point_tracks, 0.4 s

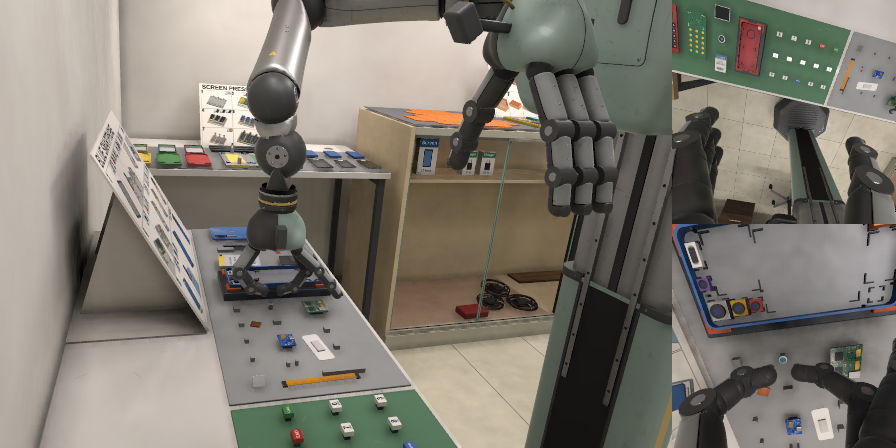R -103 115 910, -9 95 30, 96 1 26, 13, tips 0 -16 129, 23 103 129, 0 14 131, -23 102 129. L 155 -45 491, -9 95 30, -44 -31 84, 126, tips 0 76 145, 23 -74 147, 0 -74 147, -23 -74 147. Base. Camera 1282, 9 -95 -30
0: (275.5, 223.5, 0.874)
1: (261.1, 294.1, 0.906)
2: (281.1, 293.6, 0.914)
3: (0.000, -0.016, 0.129)
4: (0.023, 0.103, 0.129)
5: (0.000, 0.014, 0.131)
6: (-0.023, 0.102, 0.129)
10: (539.2, 25.7, 0.455)
11: (459.5, 153.8, 0.552)
12: (580.2, 192.9, 0.429)
13: (0.000, 0.076, 0.145)
14: (0.023, -0.074, 0.147)
15: (0.000, -0.074, 0.147)
16: (-0.023, -0.074, 0.147)
base: (0.000, 0.000, 0.000)

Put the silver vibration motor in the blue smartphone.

0: (275.1, 232.0, 0.878)
1: (261.0, 301.9, 0.910)
2: (281.0, 301.5, 0.918)
5: (0.000, 0.015, 0.131)
6: (-0.023, 0.103, 0.129)
10: (539.0, 25.8, 0.455)
11: (459.3, 153.8, 0.552)
12: (579.9, 192.9, 0.429)
